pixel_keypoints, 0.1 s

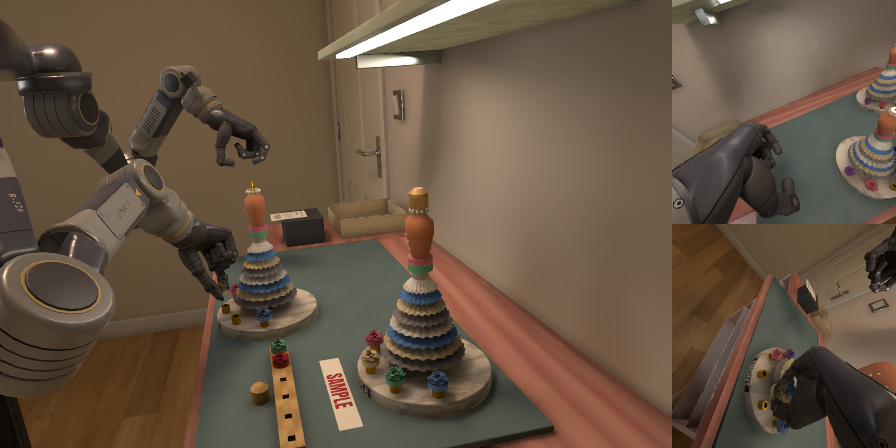R -200 109 818, 41 89 20, 13 -27 95, 11, tips 15 28 124, 16 62 126, 7 45 63, -10 42 56, -22 41 51. L -200 -123 1023, 13 99 -7, -98 12 -16, 22, tips 17 -21 107, 17 -72 108, 6 -44 74, -10 -40 66, -21 -39 60. Base. Camera 1245, -7 -96 -27

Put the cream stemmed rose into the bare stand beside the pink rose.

R353501529384591540387585527t501508498i501491498m500500500r500499500l501499501 L401334500396416500418413501t500500500i500500500m500500500r500500500l500500500 B500500500
